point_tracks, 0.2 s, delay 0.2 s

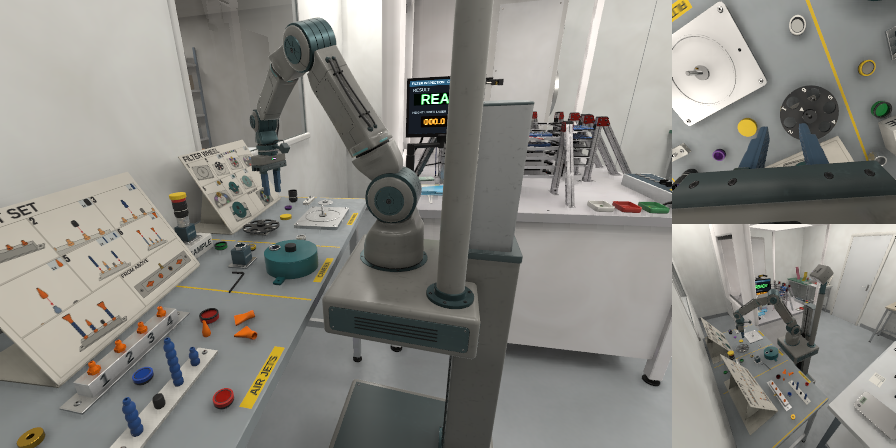R -213 -114 1126, 5 94 35, -59 31 -74, 38. Base. Camera 420, -5 -93 -35
0: (267.1, 153.1, 1.084)
1: (277.8, 187.2, 1.148)
2: (265.1, 191.3, 1.105)
base: (0.000, 0.000, 0.000)

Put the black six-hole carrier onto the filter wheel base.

0: (267.9, 152.8, 1.084)
1: (278.4, 186.8, 1.148)
2: (265.8, 190.9, 1.105)
base: (0.018, 0.000, 0.061)
